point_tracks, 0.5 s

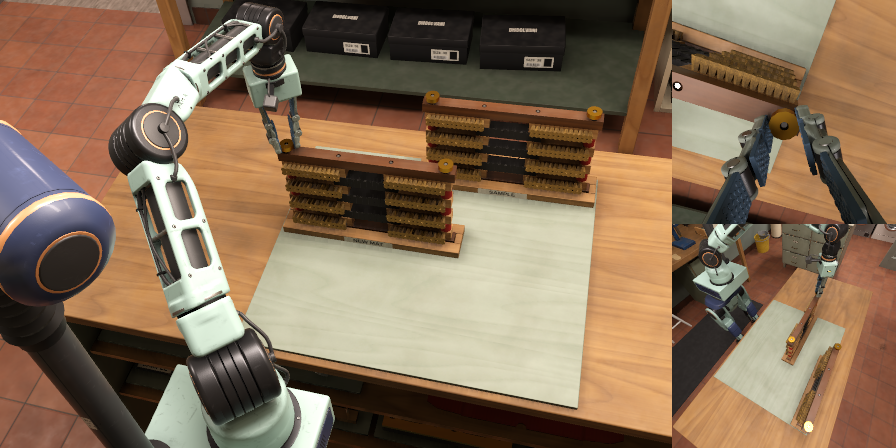R -103 -172 1535, 11 64 76, -94 30 -12, 27. Base. Camera 2131, -11 -64 -76
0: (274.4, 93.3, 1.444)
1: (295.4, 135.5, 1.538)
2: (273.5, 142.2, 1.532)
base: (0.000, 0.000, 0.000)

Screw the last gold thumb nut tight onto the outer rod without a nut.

0: (273.8, 92.7, 1.444)
1: (289.8, 129.2, 1.551)
2: (278.0, 148.1, 1.518)
